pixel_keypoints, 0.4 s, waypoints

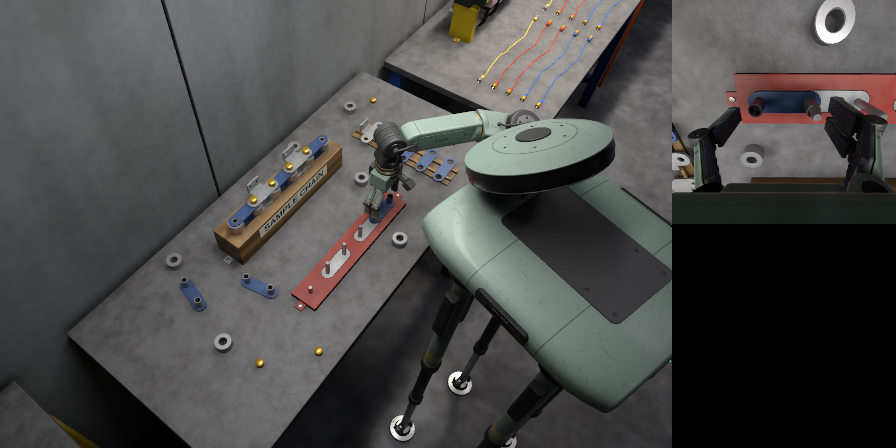R 136 -66 1516, 0 58 82, -61 65 -46, 104. Base. Camera 1259, 0 -58 -81

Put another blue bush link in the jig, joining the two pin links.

R550414484559435485534476485
